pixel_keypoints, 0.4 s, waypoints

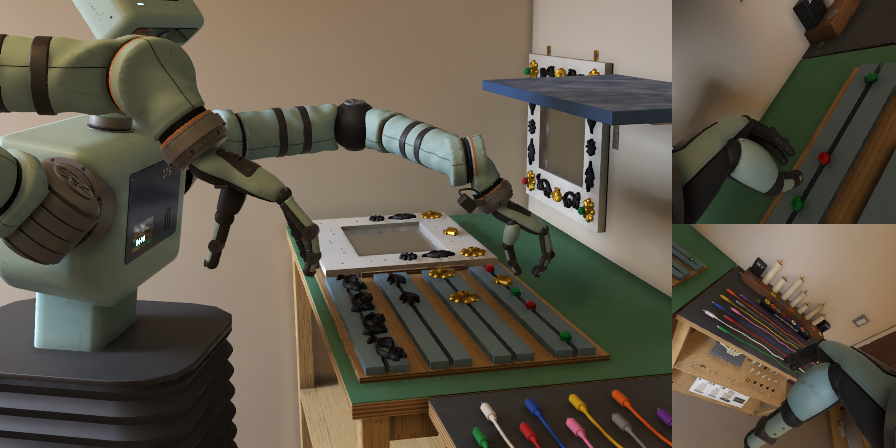R -72 35 820, 3 97 24, 98 2 -21, 81, tips 13 -10 103, 18 89 104, 3 90 105. L 307 73 1374, 3 97 25, -99 -1 14, 16, tips 13 -26 104, 20 -56 105, 5 -55 105. Base. Camera 495, -3 -97 -24

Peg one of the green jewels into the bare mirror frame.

R418370499375552499475556499 L730501384712620389741622385t500504501i500500500m500497500 B500500500
